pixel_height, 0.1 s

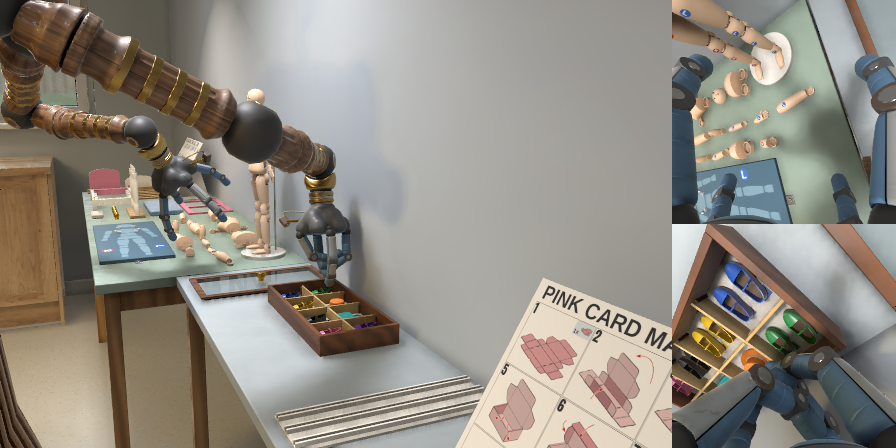R -22 439 1445, 6 98 -19, 95 0 31, 0, tips 0 35 114, -10 -1 160, -2 -8 139, -19 0 179. L -385 320 1735, 38 78 49, 70 10 -70, 195, tips 0 110 179, 110 0 179, 0 -110 179, -110 0 179. Base. Camera 500, 0 21 98, 100 0 0

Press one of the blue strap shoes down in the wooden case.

R325283048499498500500t500499507i489501487m502492489r500500500 L198207180500500500500 B500500500
